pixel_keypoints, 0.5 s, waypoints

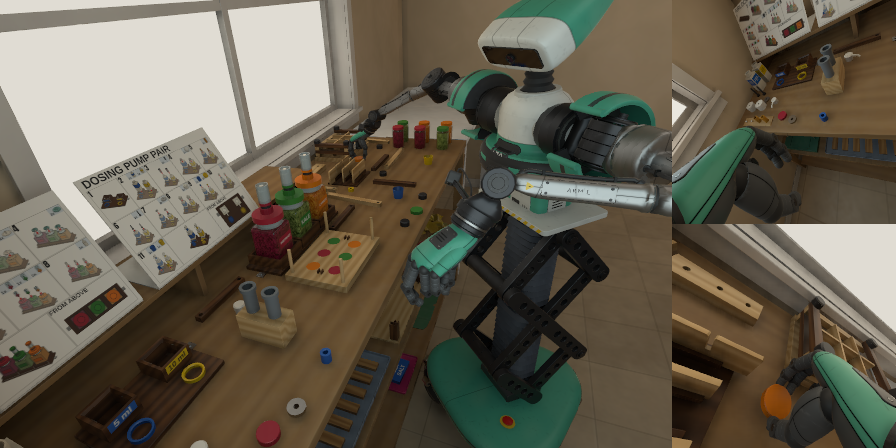R 105 -309 1830, 11 87 48, -79 -22 57, 36, tips 15 19 124, 24 71 125, 5 68 125, -10 40 62, -21 40 56. L 169 121 706, 11 87 49, 96 -22 18, 38, tips 15 -20 125, 24 -73 125, 7 -73 126, -10 -40 66, -21 -39 60. Base. Camera 670, -10 -87 -48

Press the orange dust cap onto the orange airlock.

R515326456522367460514367455t502526494i498486497m500488496r499501494l500501496 L594515499610594500577607499t500500500i500500500m500500500r500500500l500500500 B500500500
